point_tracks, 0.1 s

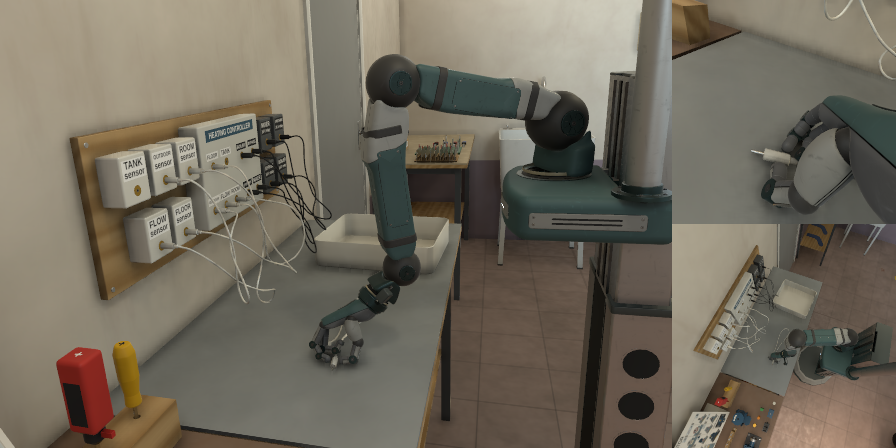R -3 280 1061, -11 98 -15, -94 -5 35, 8, tips 18 31 106, 18 63 108, 6 43 74. Base. Camera 566, -5 -96 -28
0: (340.0, 303.6, 1.079)
1: (339.9, 365.5, 1.056)
2: (326.9, 363.5, 1.065)
3: (0.018, 0.031, 0.106)
4: (0.018, 0.063, 0.108)
5: (0.006, 0.043, 0.074)
base: (0.000, 0.000, 0.000)

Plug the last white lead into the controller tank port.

0: (340.0, 303.5, 1.079)
1: (339.0, 365.3, 1.056)
2: (327.9, 363.6, 1.065)
3: (0.018, 0.033, 0.106)
4: (0.018, 0.058, 0.108)
5: (0.006, 0.043, 0.075)
